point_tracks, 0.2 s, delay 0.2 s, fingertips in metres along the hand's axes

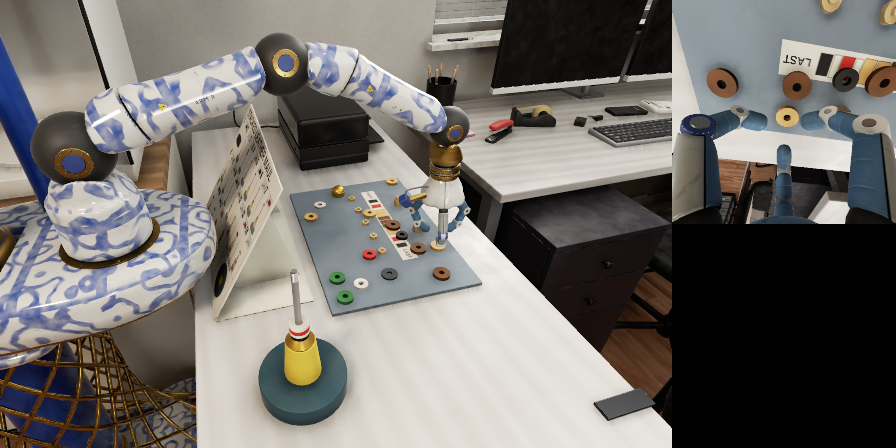R 225 24 931, 6 82 57, 11 -57 81, 41, tips 0 -28 132, 25 14 133, -25 14 133. Base. Camera 607, -1 -82 -57
0: (441.9, 186.4, 0.863)
1: (438.5, 242.1, 0.907)
2: (436.0, 225.7, 0.956)
3 thumb: (0.000, -0.028, 0.132)
4 index: (0.025, 0.014, 0.133)
5 middle: (-0.025, 0.014, 0.133)
base: (0.000, 0.000, 0.000)

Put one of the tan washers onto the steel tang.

0: (443.3, 187.2, 0.871)
1: (440.3, 242.2, 0.915)
2: (437.7, 225.8, 0.964)
4 index: (0.024, 0.014, 0.133)
5 middle: (-0.024, 0.014, 0.133)
